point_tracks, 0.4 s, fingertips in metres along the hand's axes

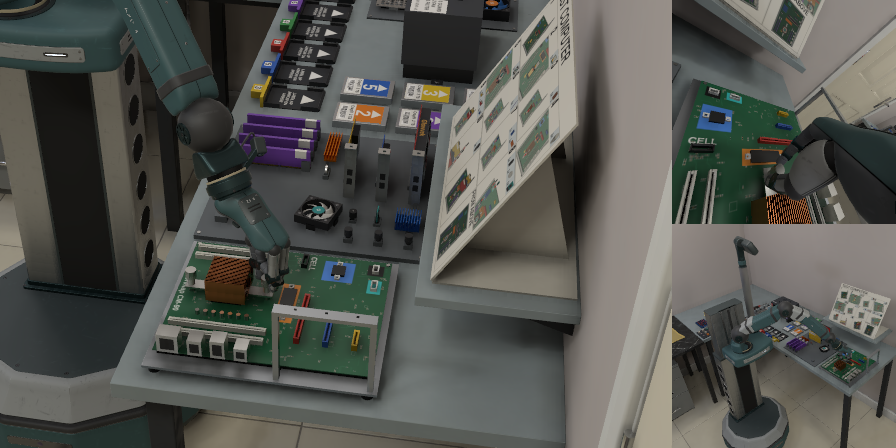R -99 78 1525, -2 80 60, 65 47 -60, 8, tips 17 30 125, 16 62 126, 7 45 70. Base. Camera 1040, 2 -80 -60
0: (264.3, 209.6, 1.453)
1: (259.8, 272.2, 1.534)
2: (271.8, 282.0, 1.517)
3 thumb: (0.017, 0.030, 0.125)
4 index: (0.016, 0.062, 0.126)
5 middle: (0.007, 0.045, 0.070)
base: (0.000, 0.000, 0.000)

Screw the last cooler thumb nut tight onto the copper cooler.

0: (264.1, 210.3, 1.453)
1: (261.0, 273.9, 1.531)
2: (270.3, 281.5, 1.518)
3 thumb: (0.002, 0.035, 0.125)
4 index: (0.029, 0.057, 0.126)
5 middle: (0.007, 0.045, 0.069)
